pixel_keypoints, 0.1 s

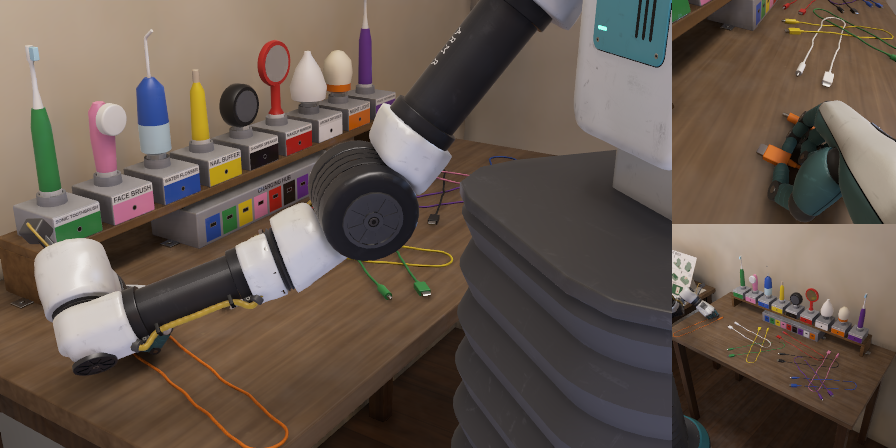R -275 158 1046, -33 72 61, 65 -29 70, 4, tips 18 32 107, 18 60 109, 6 44 65, -10 41 58, -21 41 53. Base. Camera 533, -1 -93 -38

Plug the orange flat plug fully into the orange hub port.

R301590500278690502291680499t501506496i502491495m500501498r499501499l500500499 B500500500
